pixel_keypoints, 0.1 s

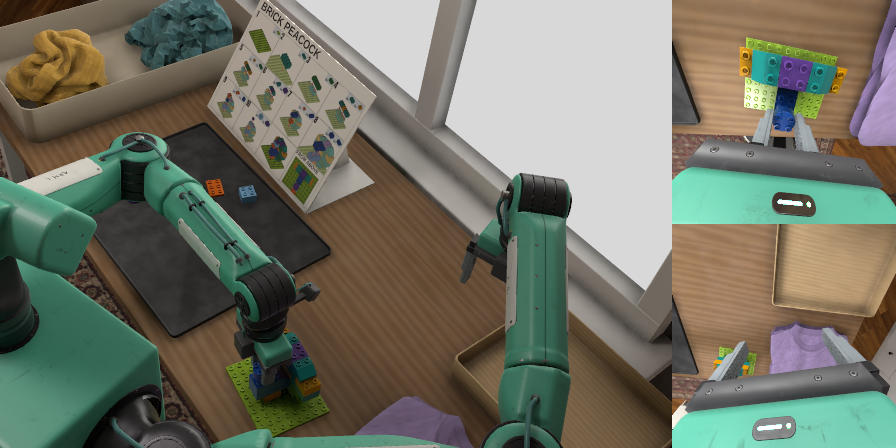R 258 110 1236, -10 68 72, 81 48 -34, 110. L -123 243 1315, -9 68 73, 49 67 -56, 30. Camera 1225, 10 -68 -73

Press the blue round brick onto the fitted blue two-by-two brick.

R682527500626572500698635500 L428652500429720507424707494
